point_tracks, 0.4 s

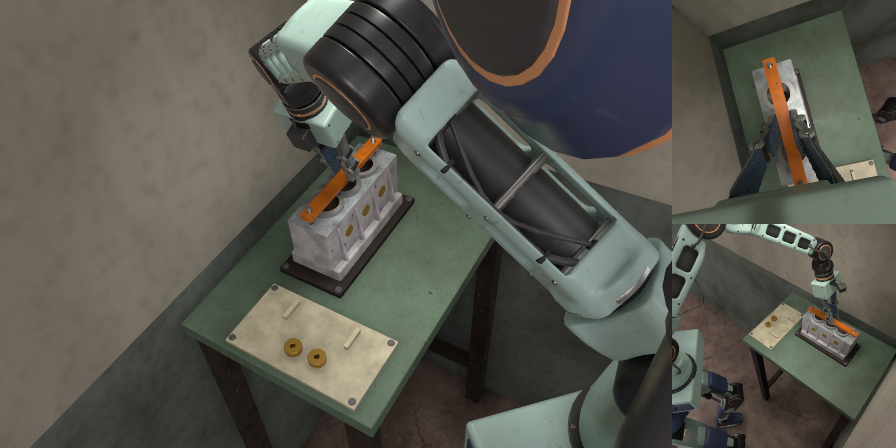R 11 -97 1045, 29 43 85, 83 34 -45, 22. Base. Camera 1643, -10 -70 -71
0: (319.5, 125.1, 0.942)
1: (331.2, 162.0, 1.054)
2: (351.8, 169.3, 1.036)
base: (0.000, 0.000, 0.000)

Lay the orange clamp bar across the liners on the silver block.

0: (320.1, 129.8, 0.947)
1: (327.8, 164.7, 1.063)
2: (355.9, 174.5, 1.038)
